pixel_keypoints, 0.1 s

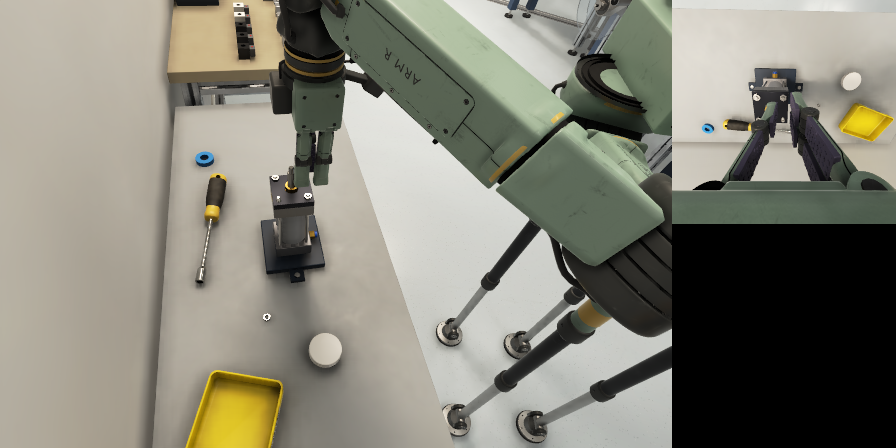R -36 -76 540, -8 62 78, 21 77 -60, 16. Base. Camera 584, 8 -62 -78

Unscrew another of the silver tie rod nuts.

R475329547471423539474450540 B500500500
